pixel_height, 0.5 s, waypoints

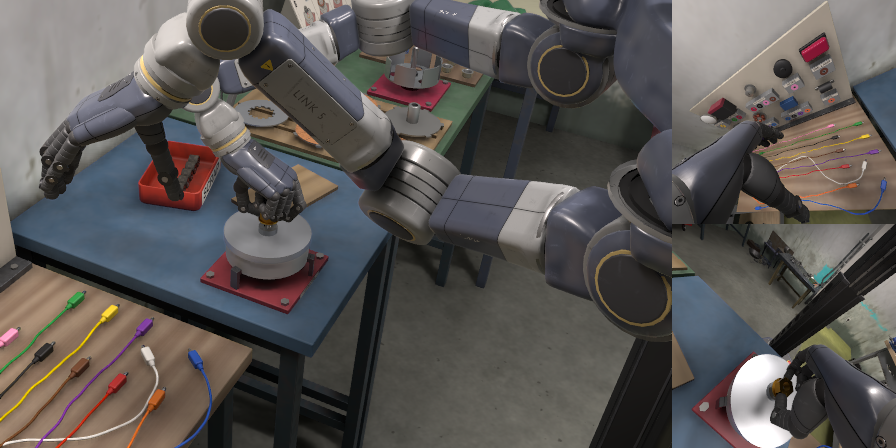R -36 701 975, 0 100 -1, 97 0 -22, 10, tips 18 29 107, 18 63 108, 6 45 63, -10 43 56, -22 42 51. L -184 466 692, 0 100 0, 100 0 -8, 96, tips 15 12 123, 21 -106 124, 4 -106 125, -13 -107 122, -28 -104 102. Base. Camera 803, 6 58 81, 100 -9 0

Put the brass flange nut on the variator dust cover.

R269225093500500500490t501520489i504477487m500500500r500500500l500500500 L118182337500500500500 B500500500
